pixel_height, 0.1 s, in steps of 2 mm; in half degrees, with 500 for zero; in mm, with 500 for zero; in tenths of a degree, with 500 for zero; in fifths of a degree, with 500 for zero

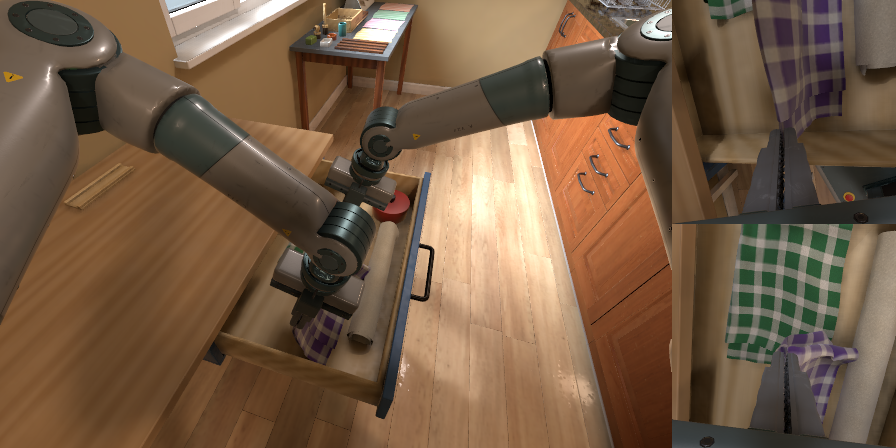R 9 519 493, -27 96 9, 91 29 -29, 2. L -68 529 270, -29 95 9, 91 30 -28, 3. Base. Head -6 46. Camera 1379, 0 72 69, 100 0 0

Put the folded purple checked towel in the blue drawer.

R334226428502500505502 L294319421502500503501 B500500500
